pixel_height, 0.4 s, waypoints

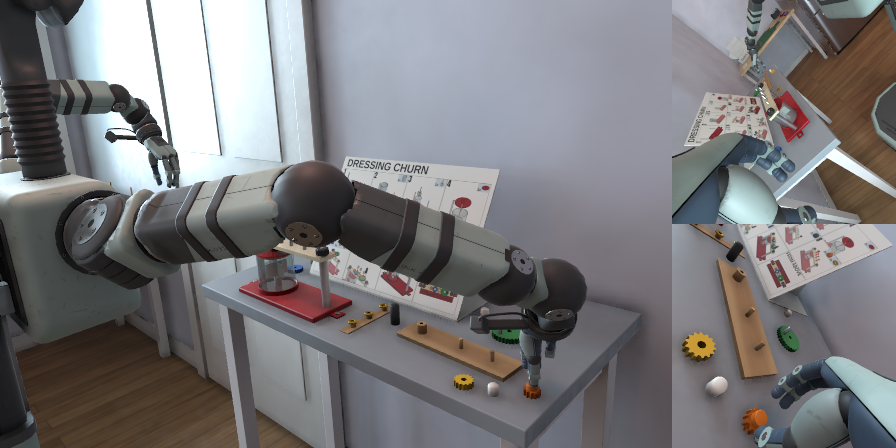R 250 428 674, 2 100 5, 27 -5 96, 29, tips 12 19 105, 20 60 105, 5 60 105, -8 34 56. L -455 239 1339, 0 100 1, -80 -1 60, 35, tips 13 -15 104, 20 -63 105, 5 -63 105, -8 -34 56. Base. Camera 469, -2 27 96, 100 7 0

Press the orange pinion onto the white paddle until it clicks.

R532379024500500500501t500500500i500500500m500499500r500500501 L164181230500500500499t500500501i500500500m500500500r500500500
